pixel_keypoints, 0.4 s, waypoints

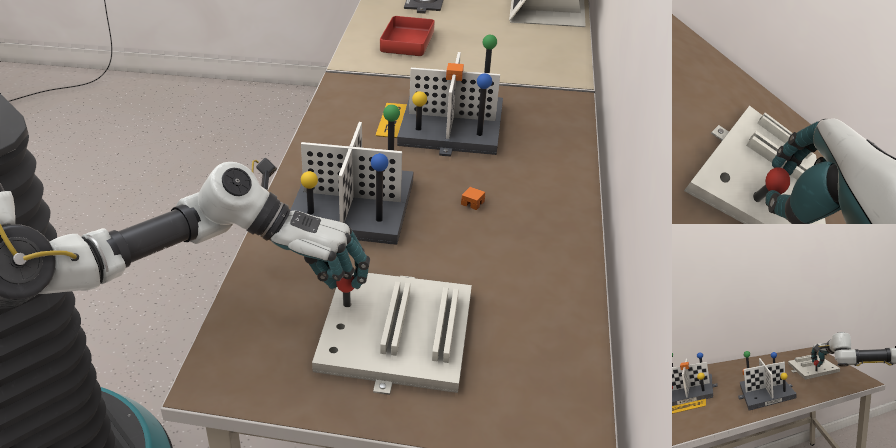R 13 82 1266, 35 79 50, 91 -17 -37, 24, tips 15 25 125, 24 64 126, 6 65 126, -10 40 66, -21 39 59. Base. Camera 901, -3 -80 -60

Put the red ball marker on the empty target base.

R479486499500581497516577503t501520494i498491497m499490496r500501497l500500498
